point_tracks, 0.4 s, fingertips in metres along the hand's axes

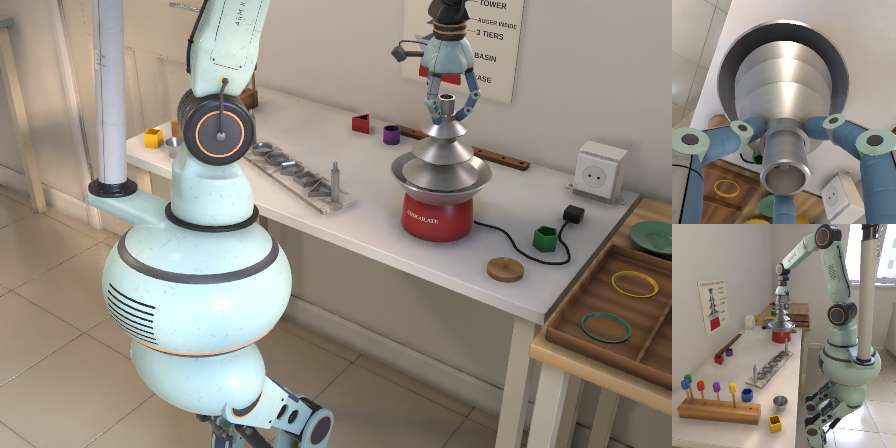R 206 -210 1468, 2 85 53, 60 -43 67, 38, tips 0 -26 146, 23 14 146, -23 14 146. Base. Camera 828, 0 -86 -52
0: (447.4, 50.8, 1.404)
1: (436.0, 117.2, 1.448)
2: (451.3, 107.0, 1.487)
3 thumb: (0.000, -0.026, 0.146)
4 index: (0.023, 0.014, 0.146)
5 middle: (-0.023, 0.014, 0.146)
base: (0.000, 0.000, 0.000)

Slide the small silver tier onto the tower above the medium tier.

0: (447.4, 50.2, 1.404)
1: (433.2, 118.6, 1.441)
2: (454.0, 104.7, 1.494)
3 thumb: (0.000, -0.037, 0.146)
4 index: (0.032, 0.019, 0.146)
5 middle: (-0.032, 0.019, 0.146)
